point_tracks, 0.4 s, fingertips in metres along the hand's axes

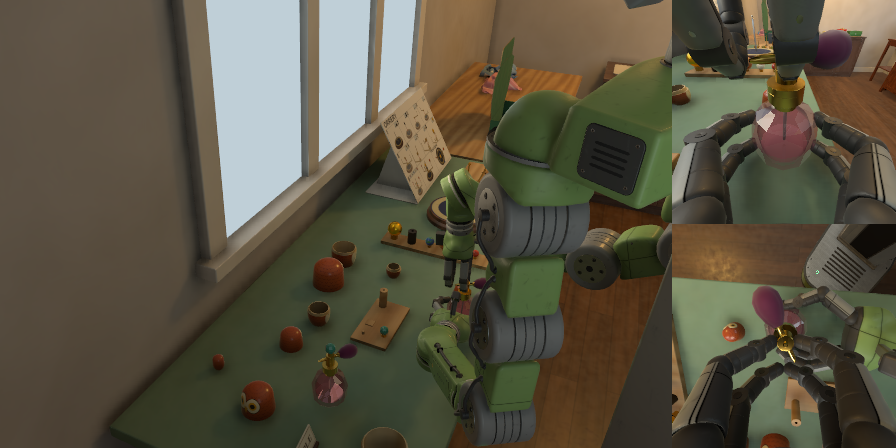R 292 138 1410, 8 84 53, -32 53 -79, 16, tips 19 -14 146, 18 18 146, -18 7 147, -18 -8 147. L 306 214 1443, 39 -18 90, 91 23 -35, 59, tips 19 38 146, 18 -38 146, -18 -38 146, -18 39 145. Base. Camera 1766, 2 -86 -51
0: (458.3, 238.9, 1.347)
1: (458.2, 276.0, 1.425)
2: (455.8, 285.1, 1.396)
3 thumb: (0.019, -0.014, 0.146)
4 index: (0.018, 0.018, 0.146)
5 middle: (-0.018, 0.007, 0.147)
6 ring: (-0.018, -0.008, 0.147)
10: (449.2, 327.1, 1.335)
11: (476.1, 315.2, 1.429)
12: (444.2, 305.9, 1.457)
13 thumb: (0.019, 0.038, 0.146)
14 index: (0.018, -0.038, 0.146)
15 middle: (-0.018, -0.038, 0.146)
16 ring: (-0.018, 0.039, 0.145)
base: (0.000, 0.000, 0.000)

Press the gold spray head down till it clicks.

0: (464.3, 230.7, 1.338)
1: (459.6, 268.2, 1.419)
2: (456.5, 279.7, 1.379)
3 thumb: (0.019, -0.021, 0.146)
4 index: (0.018, 0.024, 0.147)
5 middle: (-0.018, 0.019, 0.147)
6 ring: (-0.018, -0.019, 0.146)
10: (449.2, 328.9, 1.335)
11: (473.1, 315.9, 1.432)
12: (447.2, 308.4, 1.455)
13 thumb: (0.018, 0.010, 0.137)
14 index: (0.025, 0.003, 0.131)
15 middle: (-0.011, 0.004, 0.133)
16 ring: (-0.011, -0.003, 0.132)
